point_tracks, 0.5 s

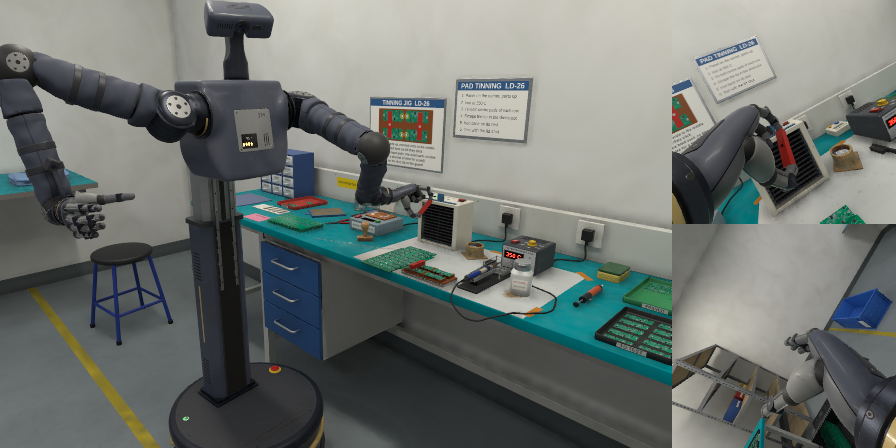R -436 -39 943, 98 -12 -14, -10 30 -95, 96, tips 15 -12 123, 21 106 124, 4 106 125, -13 107 122, -28 104 102. L 313 -58 1678, 74 61 27, -61 78 -10, 38, tips 14 -10 117, 16 -82 115, 7 -45 62, -10 -43 56, -22 -42 51. Base. Camera 579, -1 -96 -28
0: (57.3, 210.4, 0.960)
1: (127.6, 195.7, 0.998)
2: (95.5, 210.9, 0.888)
3: (0.015, -0.012, 0.123)
4: (0.021, 0.106, 0.124)
5: (0.004, 0.106, 0.125)
6: (-0.013, 0.107, 0.122)
7: (-0.028, 0.104, 0.102)
10: (400.4, 184.5, 1.646)
11: (419.7, 212.9, 1.675)
12: (429.6, 199.9, 1.681)
13: (0.014, -0.010, 0.117)
14: (0.016, -0.082, 0.115)
15: (0.007, -0.045, 0.062)
16: (-0.010, -0.043, 0.056)
17: (-0.022, -0.042, 0.051)
base: (0.000, 0.000, 0.000)

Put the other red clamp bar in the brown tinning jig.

0: (57.0, 210.6, 0.959)
1: (127.3, 195.8, 0.997)
2: (95.2, 211.1, 0.887)
10: (405.2, 182.0, 1.631)
11: (422.2, 211.2, 1.665)
12: (430.1, 202.4, 1.673)
13: (0.015, -0.026, 0.115)
14: (0.017, -0.067, 0.112)
16: (-0.011, -0.042, 0.056)
